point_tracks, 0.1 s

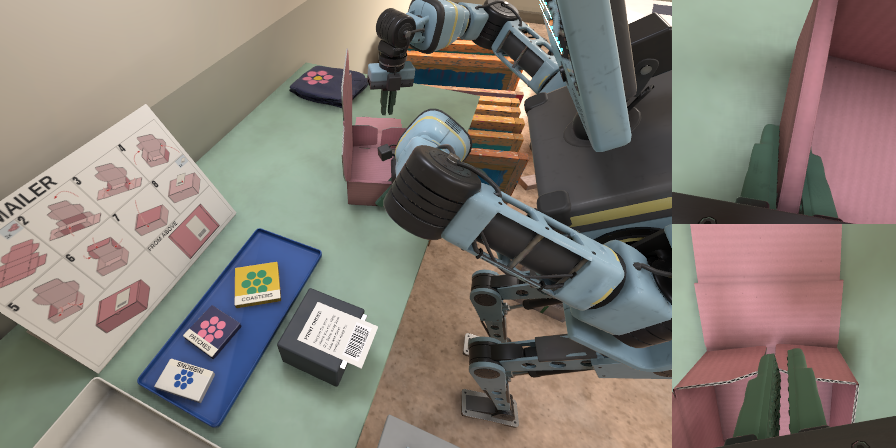R 140 -315 981, 1 66 75, 99 -11 8, 8. L 111 -62 871, -48 55 69, 8 -75 66, 9. Base. Camera 641, -2 -66 -75
0: (390.6, 65.2, 0.891)
1: (381.0, 109.0, 0.980)
2: (390.9, 108.1, 0.982)
10: (411.0, 165.4, 0.789)
11: (380.3, 193.7, 0.881)
12: (380.4, 202.2, 0.862)
base: (0.000, 0.000, 0.000)

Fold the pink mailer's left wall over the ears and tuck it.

0: (391.9, 66.5, 0.900)
1: (384.1, 110.2, 0.987)
2: (390.5, 108.6, 0.992)
10: (404.5, 176.9, 0.772)
11: (373.9, 203.7, 0.865)
12: (373.1, 211.9, 0.846)
